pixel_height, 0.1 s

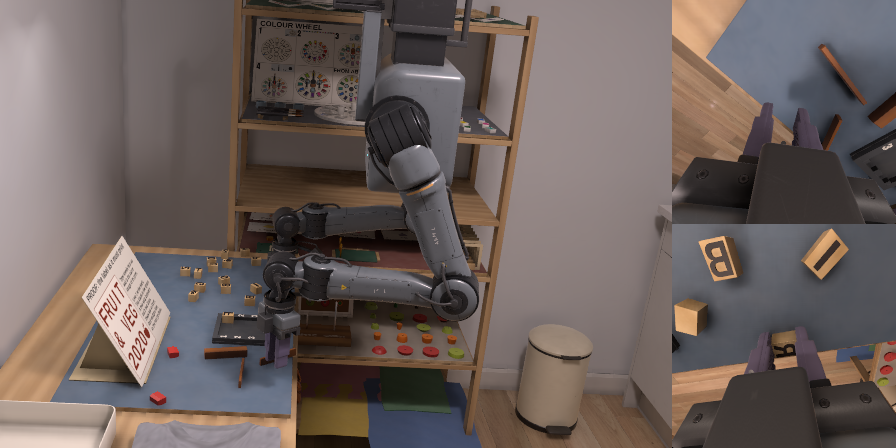R -82 883 1890, 0 100 0, -4 0 100, 27. L -68 837 1452, 0 100 0, -61 0 79, 26. Base. Camera 920, 3 33 94, 100 -8 0

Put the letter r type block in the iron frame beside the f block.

R282289044500500500492 L276357082 B500500500
